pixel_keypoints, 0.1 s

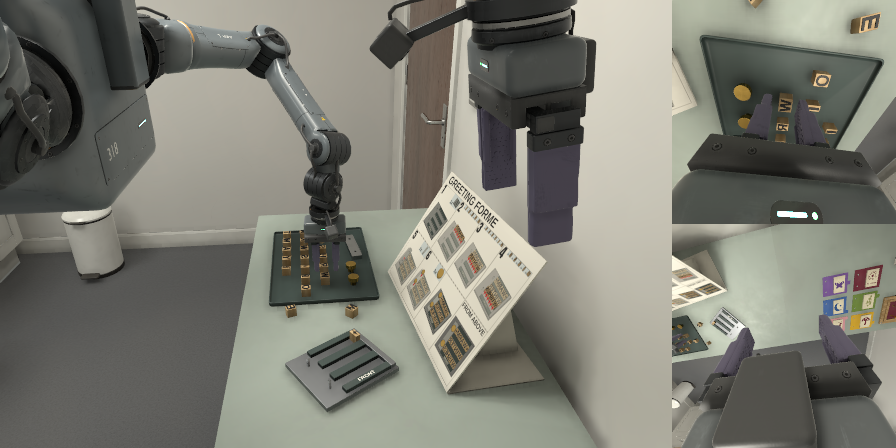R 147 -21 399, 17 88 44, 5 44 -90, 94. L -23 97 1208, 2 89 45, -100 3 1, 34. Base. Camera 697, -2 -89 -45

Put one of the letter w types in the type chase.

R682224500659422500714507500 L486493515476559514499557516 B500500500
